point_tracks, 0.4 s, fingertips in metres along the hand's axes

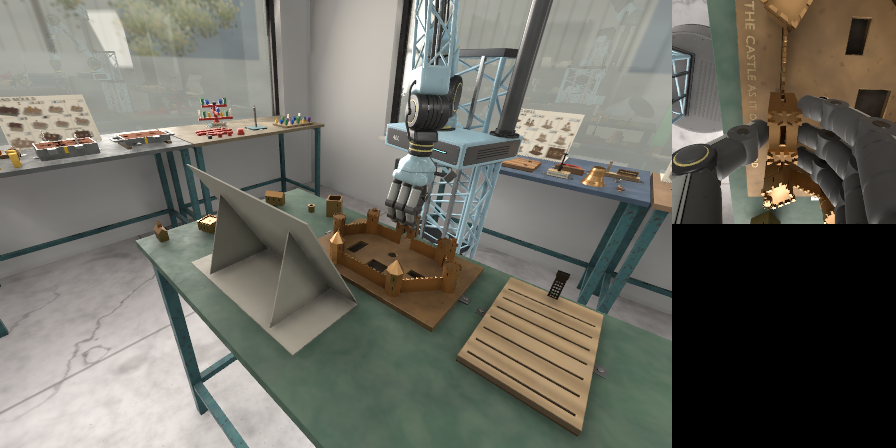R 205 -22 851, -5 90 44, -68 29 -67, 24, tips 0 -26 176, 30 22 178, 0 22 178, -30 21 178. Base. Camera 483, 3 -88 -47
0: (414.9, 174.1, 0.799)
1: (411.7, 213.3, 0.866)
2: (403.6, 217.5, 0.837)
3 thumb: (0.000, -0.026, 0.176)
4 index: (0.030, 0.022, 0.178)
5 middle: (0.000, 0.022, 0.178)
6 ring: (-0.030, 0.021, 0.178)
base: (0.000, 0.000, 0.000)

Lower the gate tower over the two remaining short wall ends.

0: (414.8, 177.0, 0.802)
1: (410.1, 216.5, 0.864)
2: (404.8, 219.4, 0.845)
3 thumb: (0.000, 0.000, 0.165)
4 index: (0.030, 0.008, 0.173)
5 middle: (0.000, 0.009, 0.174)
6 ring: (-0.030, 0.008, 0.173)
